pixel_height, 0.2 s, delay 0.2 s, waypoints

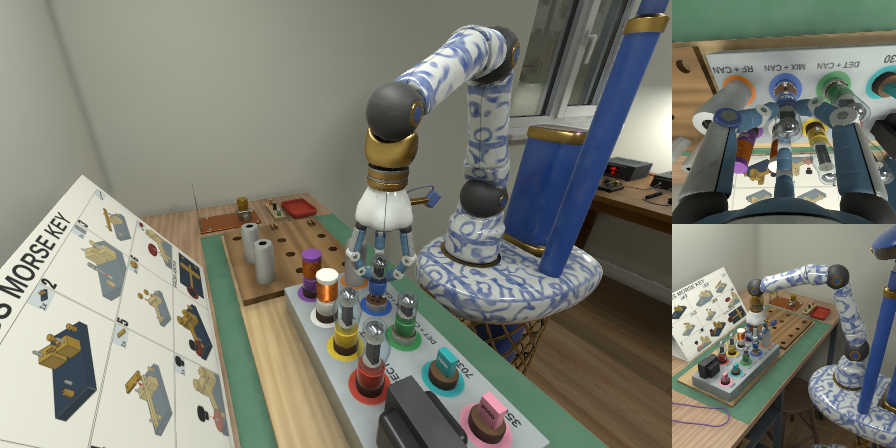R 76 291 429, 0 100 1, -13 1 -99, 21, tips 0 -15 145, 18 11 145, -17 11 145. Base. Camera 434, 1 44 90, 100 -1 0

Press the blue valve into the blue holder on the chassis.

R378273129500496500511t500532477i459476462m542478460 B500500500
